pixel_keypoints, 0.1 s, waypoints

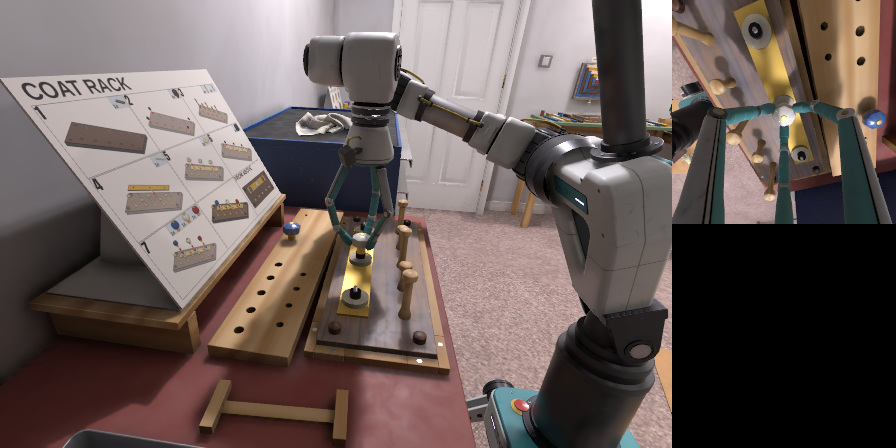R 47 27 639, -3 90 43, -55 -37 75, 28, tips 0 -21 199, 18 10 199, -17 10 199. Base. Camera 362, 3 -91 -42

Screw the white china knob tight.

R529425500528526505522513495t500523493i472485488m527484488 B500499500
